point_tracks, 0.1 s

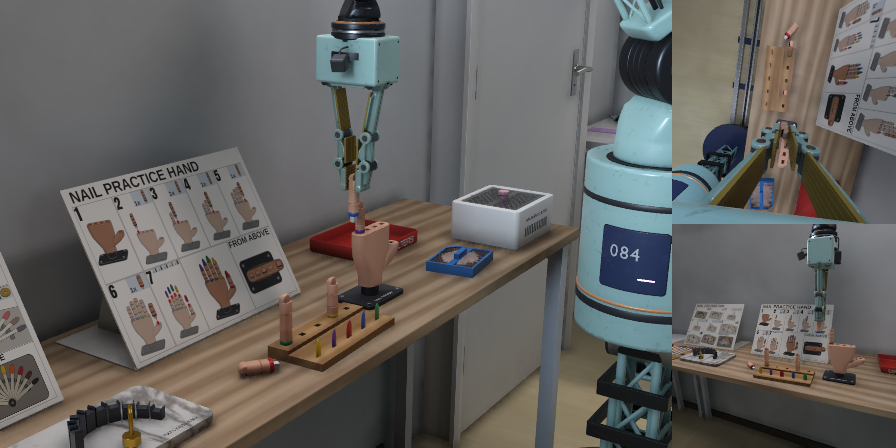R 33 -81 1630, -1 96 27, -84 -16 52, 16. Camera 623, 0 -96 -28
0: (355.8, 106.7, 1.597)
1: (363.2, 177.3, 1.621)
2: (345.7, 174.6, 1.639)

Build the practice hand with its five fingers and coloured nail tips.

0: (360.9, 84.4, 1.613)
1: (365.0, 154.1, 1.641)
2: (355.1, 152.7, 1.652)
